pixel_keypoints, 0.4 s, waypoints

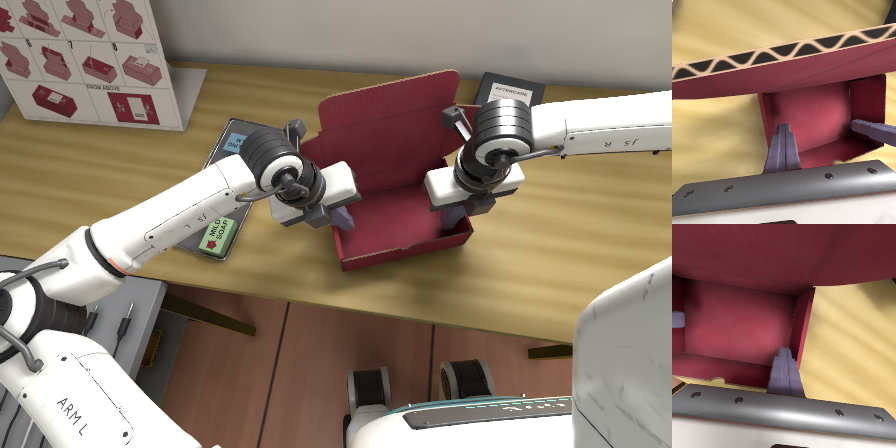R 206 -6 645, 6 38 92, 98 -22 3, 0. L 20 -2 650, 38 28 88, 90 -32 -28, 0. Base. Camera 643, -8 -39 -92

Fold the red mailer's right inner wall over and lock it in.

R642434473602488469615486477 L480469528513500521501506523 B500500499
